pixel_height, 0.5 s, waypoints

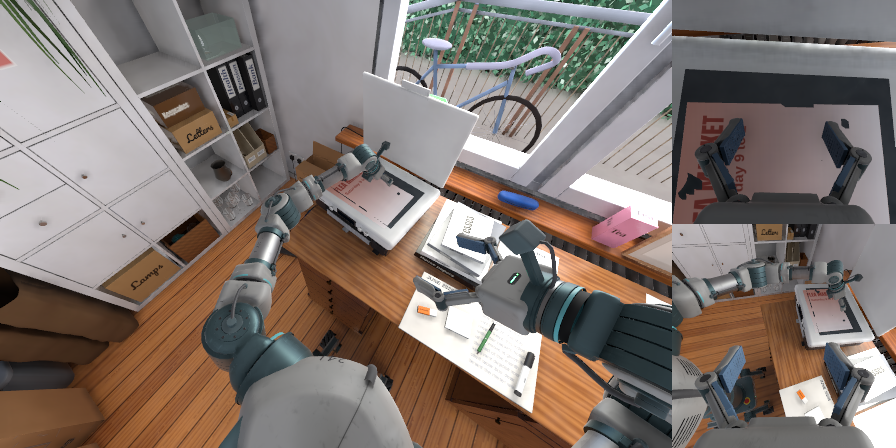R 165 335 157, -47 58 66, 76 -12 64, 96. L 179 656 680, 41 81 42, 73 -1 -68, 95. Base. Camera 813, 0 83 56, 100 0 0

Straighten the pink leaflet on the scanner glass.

R437260479500500500500 L378182124501499499500 B500500500
